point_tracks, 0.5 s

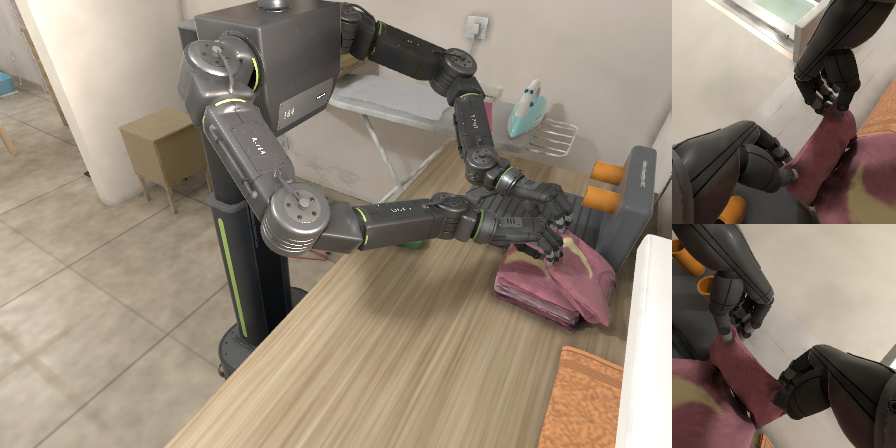R 389 60 757, 66 73 19, 70 -49 -53, 3, tips 14 34 103, 17 50 105, 4 49 105, -10 45 103, -23 45 92. L 443 7 824, 54 84 5, -38 19 90, 3, tips 14 -32 105, 17 -49 106, 3 -48 105, -11 -41 103, -23 -42 92. Base. Camera 647, 0 -79 -62
0: (508.7, 207.4, 0.734)
1: (540.4, 258.2, 0.763)
2: (552.2, 252.7, 0.751)
3: (0.014, 0.034, 0.103)
4: (0.017, 0.050, 0.105)
5: (0.004, 0.049, 0.105)
6: (-0.010, 0.045, 0.103)
7: (-0.023, 0.045, 0.092)
10: (525.3, 175.9, 0.817)
11: (551.4, 227.5, 0.834)
12: (561.5, 225.4, 0.813)
13: (0.014, -0.032, 0.105)
14: (0.017, -0.049, 0.106)
15: (0.003, -0.048, 0.105)
16: (-0.011, -0.041, 0.103)
17: (-0.023, -0.042, 0.092)
base: (0.000, 0.000, 0.000)

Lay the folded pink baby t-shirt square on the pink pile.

0: (493.6, 213.8, 0.758)
1: (526.5, 262.3, 0.784)
2: (536.4, 257.5, 0.774)
3: (0.014, 0.047, 0.098)
4: (0.017, 0.039, 0.101)
5: (0.004, 0.045, 0.104)
6: (-0.010, 0.045, 0.102)
10: (511.3, 182.8, 0.841)
11: (538.4, 232.6, 0.855)
12: (546.4, 230.8, 0.837)
13: (0.013, -0.040, 0.102)
14: (0.017, -0.041, 0.104)
15: (0.003, -0.044, 0.104)
16: (-0.011, -0.041, 0.102)
